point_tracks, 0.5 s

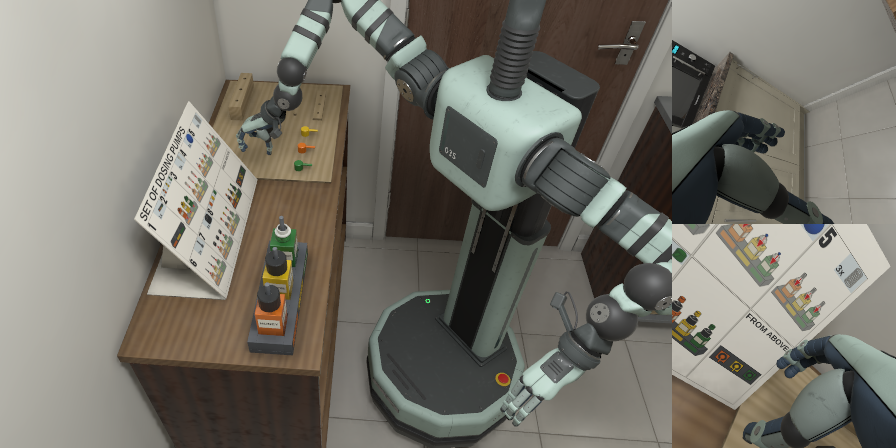R -212 -199 1451, 0 69 73, -95 -22 21, 58, tips 12 4 104, 20 75 105, 6 75 105, -9 33 55. L 327 291 926, 0 69 72, 86 -37 36, 81, tips 13 10 103, 18 -89 104, 3 -89 105, -11 -90 102. Base. Camera 1067, 0 -69 -73
0: (250.2, 110.3, 1.363)
1: (269.1, 150.8, 1.443)
2: (241.9, 145.3, 1.459)
3: (0.012, 0.004, 0.104)
4: (0.020, 0.075, 0.105)
5: (0.006, 0.075, 0.105)
6: (-0.009, 0.033, 0.055)
10: (548.0, 358.3, 0.840)
11: (549.1, 380.7, 0.945)
12: (505.8, 409.3, 0.908)
13: (0.013, 0.010, 0.103)
14: (0.018, -0.089, 0.104)
15: (0.003, -0.089, 0.105)
16: (-0.011, -0.090, 0.102)
base: (0.000, 0.000, 0.000)

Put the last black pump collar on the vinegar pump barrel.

0: (258.7, 92.3, 1.469)
1: (276.2, 130.6, 1.549)
2: (250.5, 126.1, 1.564)
5: (0.005, 0.074, 0.106)
10: (547.9, 358.8, 0.840)
11: (549.1, 381.1, 0.944)
12: (505.9, 409.8, 0.908)
